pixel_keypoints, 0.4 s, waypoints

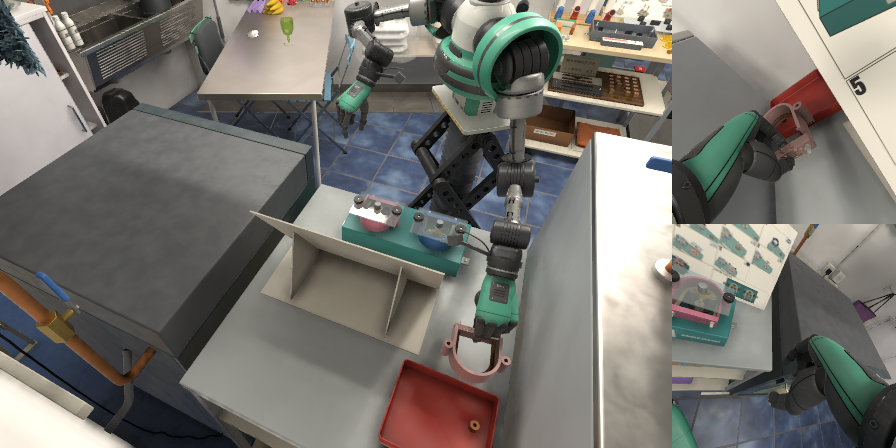R 54 -283 1137, 2 67 74, -76 49 -42, 29, tips 15 16 125, 15 77 126, 6 44 74, -10 40 66, -21 39 59. L 298 231 796, -2 78 63, 29 -59 75, 3, tips 15 -34 124, 16 -58 125, 7 -46 63, -10 -42 56, -22 -41 51. Base. Camera 834, -2 -68 -73

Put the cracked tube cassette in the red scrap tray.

R517304500524354502510365499t500500500i500500500m500500500r500500500l500500500 L672691379652741386651751390t502487496i502513495m500501501r500499499l501501501 B500500500
